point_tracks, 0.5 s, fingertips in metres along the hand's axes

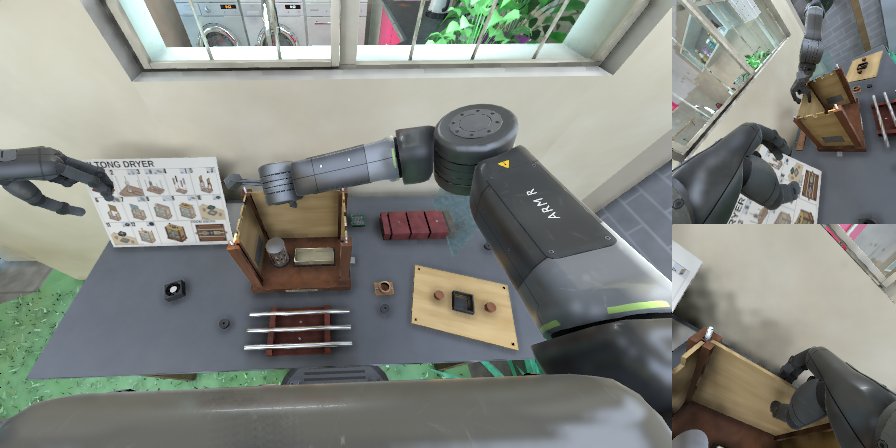R -111 -73 652, -2 48 88, 5 -88 48, 26, tips 15 26 125, 23 67 126, 7 68 126, -10 40 64, -21 40 57. L -459 -43 450, 16 47 87, -78 60 -18, 40, tips 15 -19 124, 24 -74 126, 6 -74 125, -10 -40 66, -22 -39 60. Base. Head -2 54. Camera 713, 0 -59 -81
0: (287.2, 166.1, 0.547)
1: (293.1, 203.4, 0.641)
2: (295.3, 189.4, 0.663)
3 thumb: (0.015, 0.026, 0.125)
4 index: (0.023, 0.067, 0.126)
5 middle: (0.007, 0.068, 0.126)
6 ring: (-0.010, 0.040, 0.064)
7 little: (-0.021, 0.040, 0.057)
10: (2.8, 153.9, 0.346)
11: (74.2, 209.5, 0.444)
12: (105.0, 191.1, 0.455)
13 thumb: (0.015, -0.019, 0.124)
14 index: (0.024, -0.074, 0.126)
15 middle: (0.006, -0.074, 0.125)
16 ring: (-0.010, -0.040, 0.066)
17 little: (-0.022, -0.039, 0.060)
base: (0.000, 0.000, 0.000)
head: (-0.034, 0.941)

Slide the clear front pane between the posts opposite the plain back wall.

0: (285.6, 156.9, 0.526)
1: (292.0, 197.0, 0.620)
2: (294.3, 182.6, 0.642)
4 index: (0.023, 0.067, 0.125)
5 middle: (0.007, 0.067, 0.126)
6 ring: (-0.010, 0.040, 0.066)
7 little: (-0.021, 0.040, 0.059)
10: (2.9, 153.9, 0.346)
11: (74.3, 209.5, 0.445)
12: (105.1, 191.1, 0.455)
13 thumb: (0.015, -0.020, 0.124)
17 little: (-0.021, -0.039, 0.060)
head: (-0.035, 0.941)
